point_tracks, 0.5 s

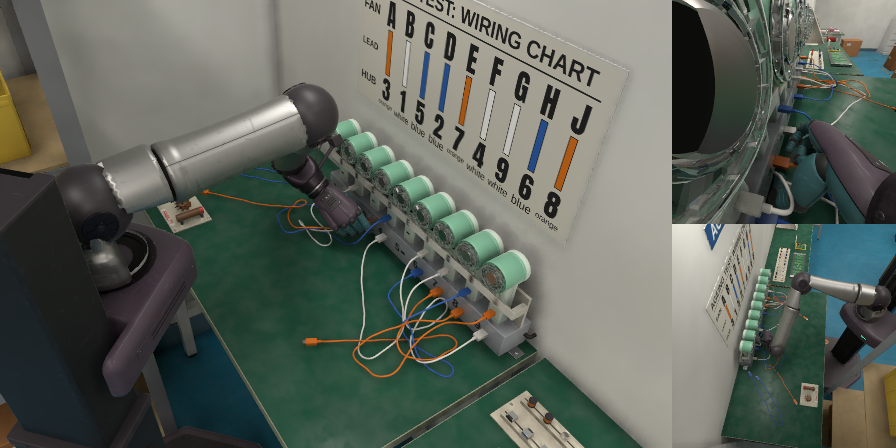R 66 -1 1339, 52 42 74, 47 58 -66, 20, tips 17 22 107, 17 69 108, 6 44 74, -10 40 66, -22 39 59. Base. Camera 901, 1 -75 -66
0: (337.0, 199.0, 1.250)
1: (359.3, 217.5, 1.352)
2: (368.0, 227.5, 1.326)
3: (0.017, 0.022, 0.107)
4: (0.017, 0.069, 0.108)
5: (0.006, 0.044, 0.074)
6: (-0.010, 0.040, 0.066)
7: (-0.022, 0.039, 0.059)
base: (0.000, 0.000, 0.000)

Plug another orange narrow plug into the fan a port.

0: (305.7, 192.6, 1.203)
1: (327.1, 211.2, 1.310)
2: (336.2, 218.6, 1.291)
3: (0.017, 0.027, 0.107)
4: (0.017, 0.067, 0.108)
5: (0.005, 0.044, 0.074)
7: (-0.021, 0.039, 0.060)
